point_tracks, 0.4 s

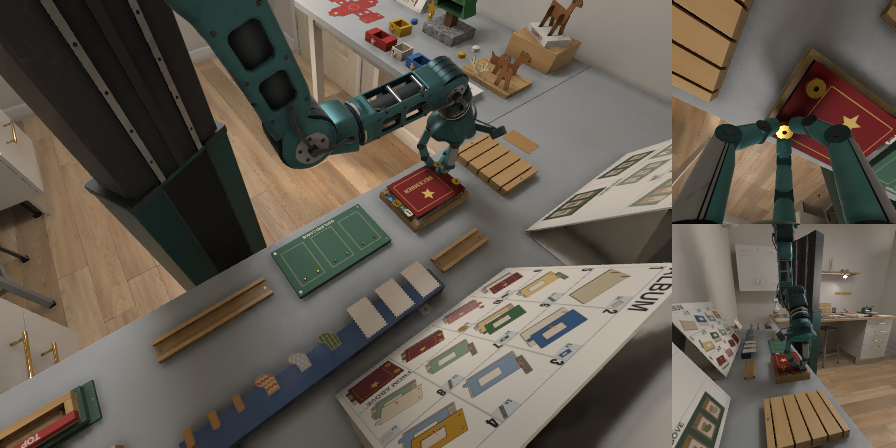R 240 -142 764, 1 57 82, -81 49 -33, 14, tips 0 -15 152, 13 8 152, -14 8 152. Base. Camera 607, -1 -57 -82
0: (451.8, 120.0, 0.665)
1: (442.4, 159.3, 0.770)
2: (432.1, 165.5, 0.759)
3: (0.000, -0.015, 0.152)
4: (0.013, 0.008, 0.152)
5: (-0.014, 0.008, 0.152)
base: (0.000, 0.000, 0.000)

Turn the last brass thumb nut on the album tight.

0: (451.8, 119.7, 0.666)
1: (441.3, 158.7, 0.772)
2: (433.0, 166.3, 0.757)
3: (0.000, -0.016, 0.152)
4: (0.014, 0.008, 0.153)
5: (-0.015, 0.008, 0.152)
